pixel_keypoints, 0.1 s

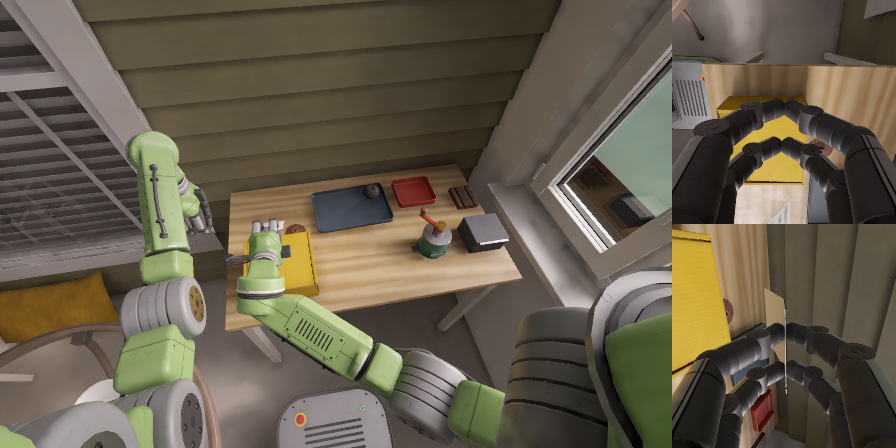R -168 15 733, -15 -42 89, -9 -90 -44, 0, tips 18 -5 146, 18 7 146, -18 7 147, -18 -5 146. L -356 5 773, 0 56 83, -17 -82 55, 0, tips 18 6 146, 18 -6 146, -18 -8 146, -18 5 146. Base. Camera 912, 0 -57 -82

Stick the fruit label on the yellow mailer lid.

R427541509432511508431500508t500504498i500492496m500488495r500510495 L346457510366496508365505508t500498499i500503498m500504499r500497499 B499499500
